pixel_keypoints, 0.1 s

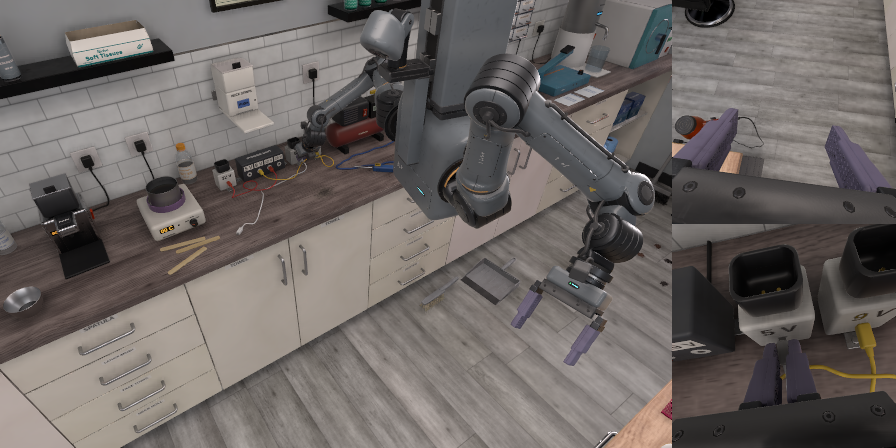R -152 -290 1876, -34 24 91, 83 -37 41, 12. L 367 203 765, -48 86 14, -55 -43 72, 94. Base. Camera 1047, -2 -76 -65

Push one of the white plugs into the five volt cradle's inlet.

R471380503461398505464395502 L743584501678642501735701501 B500500500
